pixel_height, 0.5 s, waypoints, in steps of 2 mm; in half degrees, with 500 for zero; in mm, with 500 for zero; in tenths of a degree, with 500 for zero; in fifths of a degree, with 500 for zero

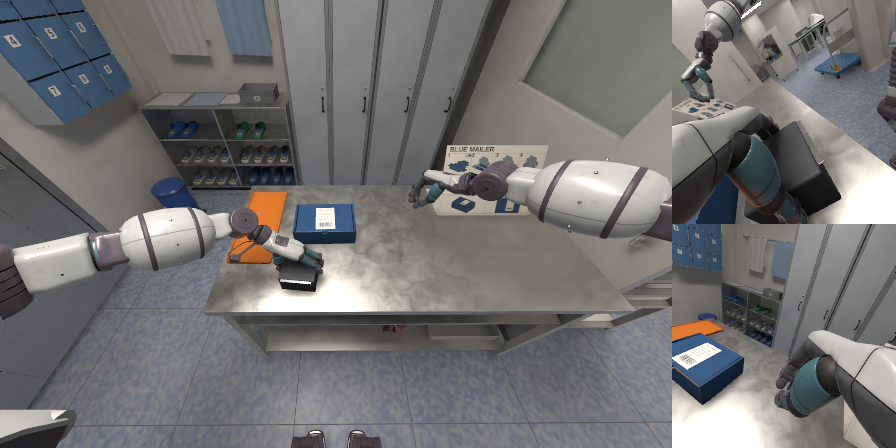R 280 529 587, -37 93 7, -25 -17 95, 3, tips 21 46 153, 30 70 154, 6 70 154. L -127 683 407, 19 98 -2, -98 19 9, 119, tips 21 10 152, 30 -133 151, 6 -128 154. Base. Head 0 48. Camera 1533, 0 74 67, 100 0 0

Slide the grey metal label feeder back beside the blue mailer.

R415201502500500500501t500500500m500500500 L339259428501509501486t501462504i499524506m500510500 B500500500 E500500
